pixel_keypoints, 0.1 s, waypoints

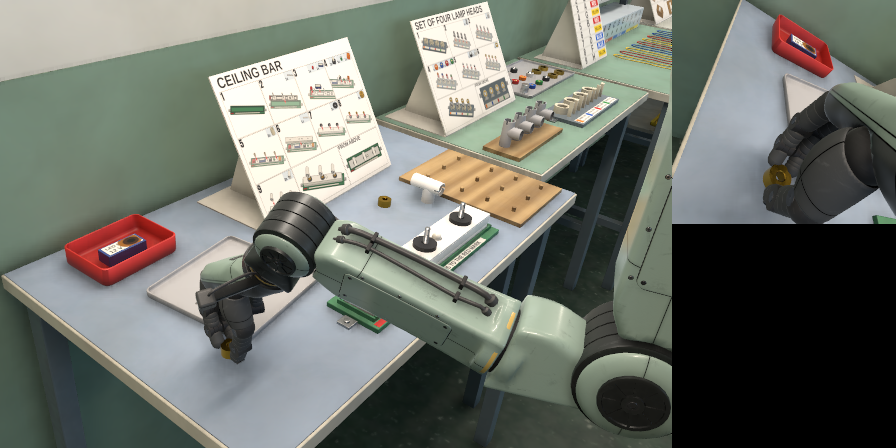R -140 157 855, -7 86 50, -54 -46 71, 18, tips 20 37 148, 31 73 150, 8 74 150, -13 50 69. Base. Camera 624, 7 -86 -50

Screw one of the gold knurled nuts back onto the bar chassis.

R441522541443639544435625532t501511497i499495499m500494498r500501499 B500500500
